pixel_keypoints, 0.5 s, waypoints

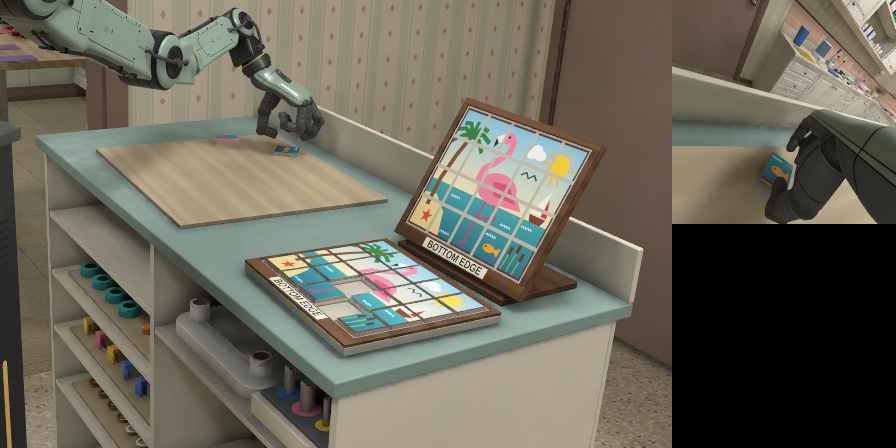R -102 -178 2107, -6 94 35, 99 10 -9, 29, tips 22 23 129, 22 90 130, 8 52 90, -14 48 79. Base. Camera 611, 7 -94 -35

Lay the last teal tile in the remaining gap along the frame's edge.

R454310504440390504463393504t500500500i500501500m500500499r500500500 B500500500
